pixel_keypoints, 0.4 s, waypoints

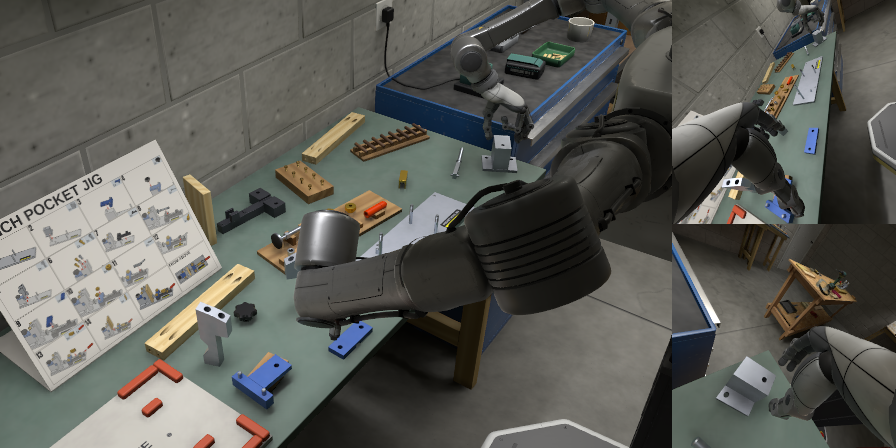R 417 -223 1738, 0 81 59, 99 7 -11, 53, tips 13 16 134, 25 85 135, 6 85 135, -11 43 72. L 4 125 1098, 0 81 59, 3 59 -81, 104, tips 9 10 133, 25 -112 135, 6 -113 135, -11 -113 131. Base. Camera 1806, 0 -81 -59

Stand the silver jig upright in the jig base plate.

R673297520651360520682363520t500500500i500500500m500500500r500500499 L501526501503658500500579500 B500500500
